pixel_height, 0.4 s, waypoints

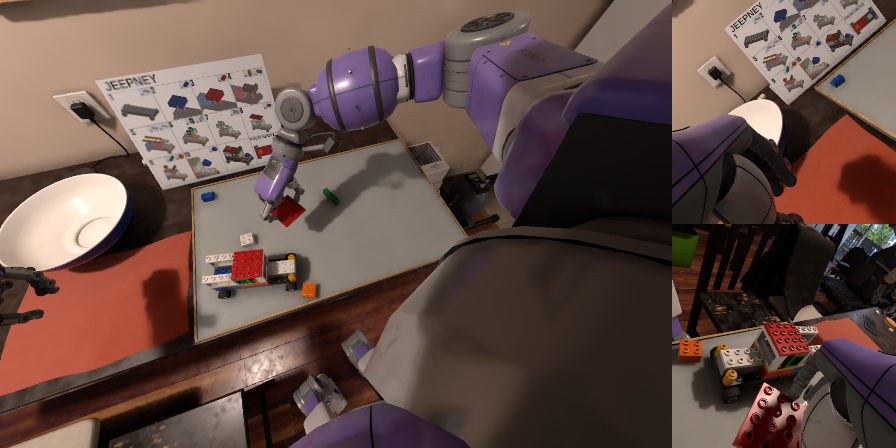R -119 454 291, 4 100 -2, -66 1 -75, 35, tips 15 12 113, 15 81 113, 6 45 63, -10 43 56. L -520 408 71, 0 100 0, 19 0 -98, 24, tips 15 -27 124, 24 -67 126, 7 -66 125, -10 -40 66. Base. Head -41 61. Camera 584, 0 87 48, 100 0 0

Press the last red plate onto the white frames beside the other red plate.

R245233148499450499484t500506499i500494499m500500500r500500500 L037301176t500500500m501499500r500500500 B500500500
